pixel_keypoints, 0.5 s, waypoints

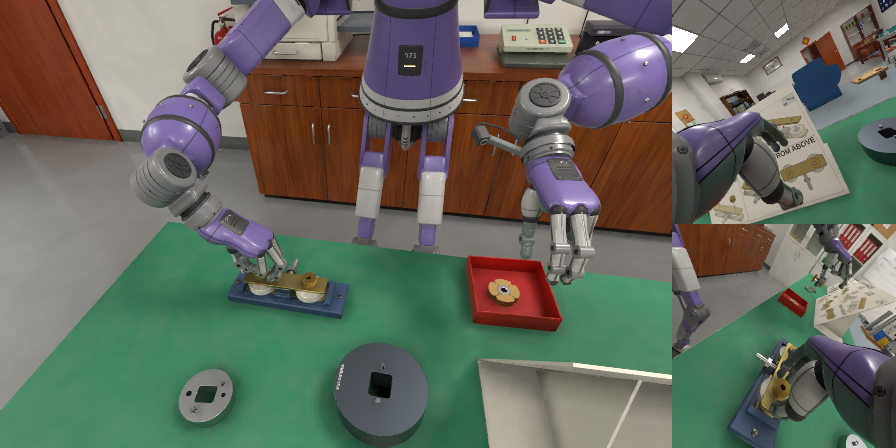R -137 82 643, 4 76 64, 98 10 -18, 35, tips 15 22 125, 24 72 126, 6 71 126, -10 40 66. L 275 50 480, -3 96 27, 0 -27 96, 66, tips 15 -6 124, 24 -87 126, 6 -87 125, -10 -40 66. Base. Camera 534, -5 -76 -65

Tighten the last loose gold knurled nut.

R410489496407573481440560514t500500500m500500500r500500499 L721420501689539496722573506t500500500i500500500m500501500r500500500 B500500500
